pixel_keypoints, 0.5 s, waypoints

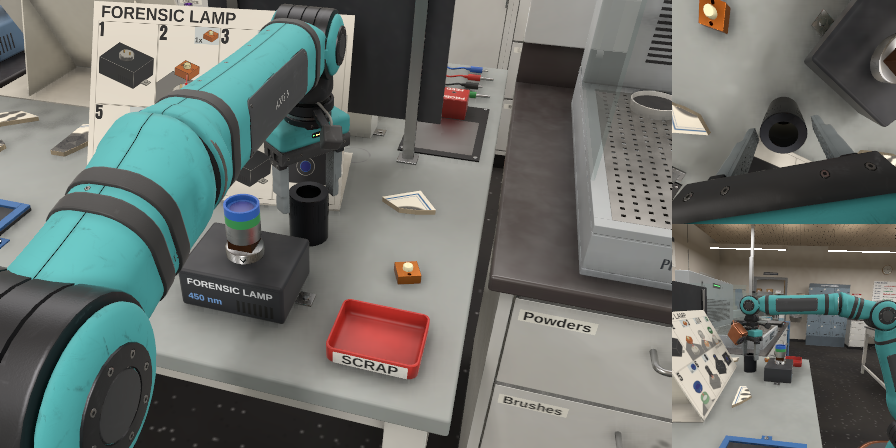R -40 -42 912, -2 82 57, -81 32 -49, 74. Camera 561, 2 -82 -57

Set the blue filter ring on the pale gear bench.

R446274394477402386419409419
